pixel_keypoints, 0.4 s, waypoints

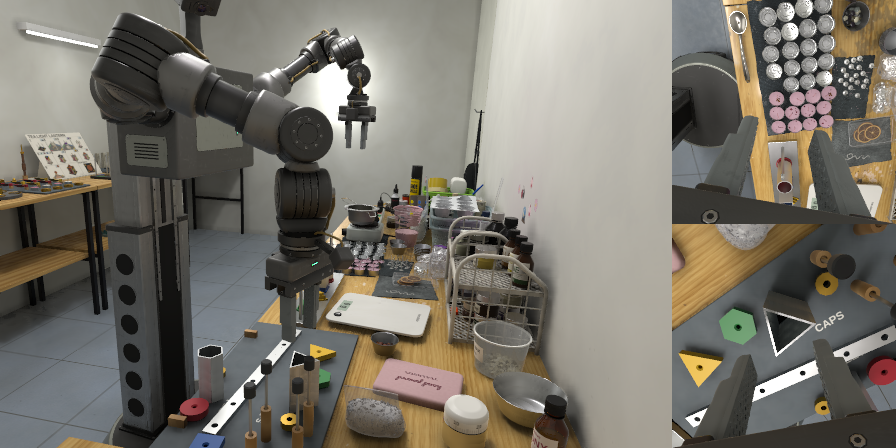R -56 157 690, -4 97 24, -52 19 -83, 44. L 63 -251 1424, -4 97 24, 87 15 -47, 40. Base. Camera 461, 4 -97 -24

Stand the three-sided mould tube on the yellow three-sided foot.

R463563491474661491448687491 L520323500 B500500500
